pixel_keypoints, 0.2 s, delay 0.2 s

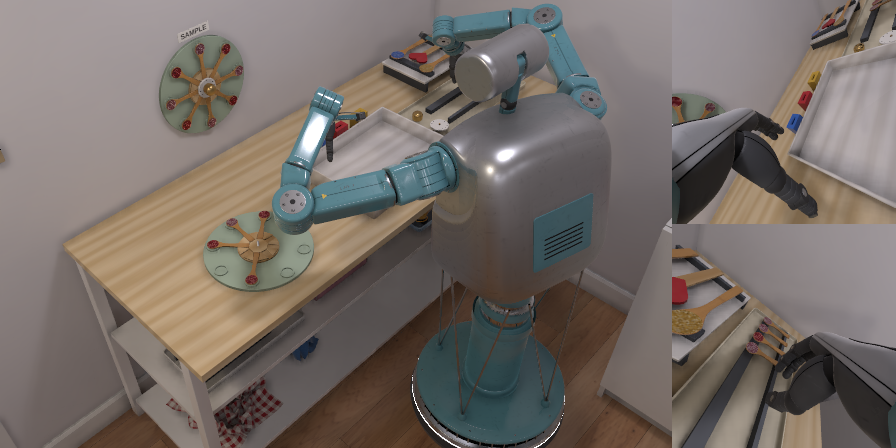R 389 -459 2233, 2 73 68, 82 -40 41, 31, tips 15 24 124, 24 69 125, 7 70 125. L -31 -211 1901, 2 73 68, 26 65 -71, 96, tips 15 12 123, 21 -106 124, 4 -106 125. Base. Camera 2120, -2 -73 -68

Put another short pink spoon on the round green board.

R626227499615284499630274500t500500500i500500500m500500500 L485324500492400500481363500 B501495494
